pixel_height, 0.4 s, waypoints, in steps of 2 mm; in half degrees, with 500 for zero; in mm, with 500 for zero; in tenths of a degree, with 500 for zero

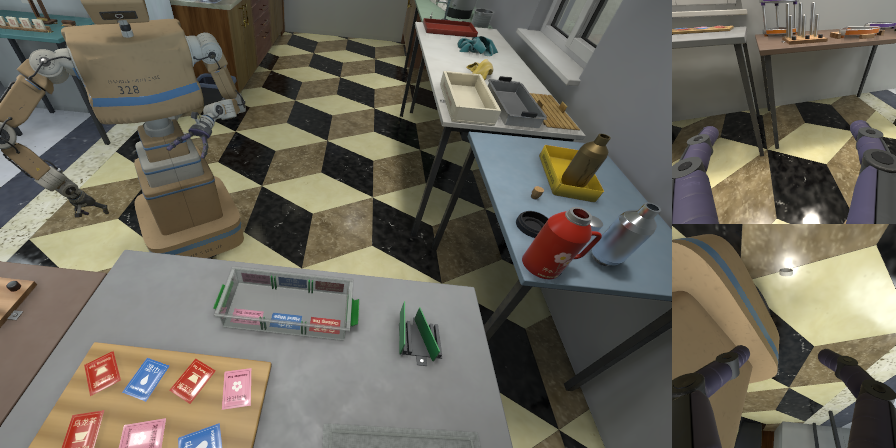R -1048 1141 1150, -5 94 34, -99 0 -14, 68, tips 0 -42 146, 0 42 146. L -542 776 1144, -27 27 -92, -96 0 28, 126, tips 0 74 146, 0 -74 146. Base. Camera 1552, 4 71 71, 100 -6 0

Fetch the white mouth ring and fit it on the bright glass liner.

R104226157500499500501i500500500 L192170340t500500500i500500500 B500500500
